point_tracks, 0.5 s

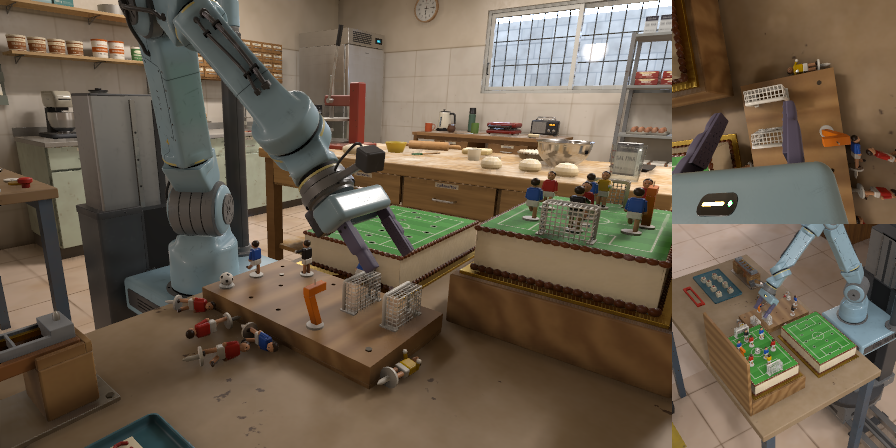R 41 43 515, 50 84 -22, -65 20 -74, 69. Base. Camera 286, 1 -96 -27
0: (319.2, 176.7, 0.541)
1: (390.1, 250.0, 0.548)
2: (345.8, 269.5, 0.482)
base: (0.000, 0.000, 0.000)

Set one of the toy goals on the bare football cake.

0: (323.9, 188.3, 0.538)
1: (395.2, 261.8, 0.545)
2: (351.3, 283.1, 0.479)
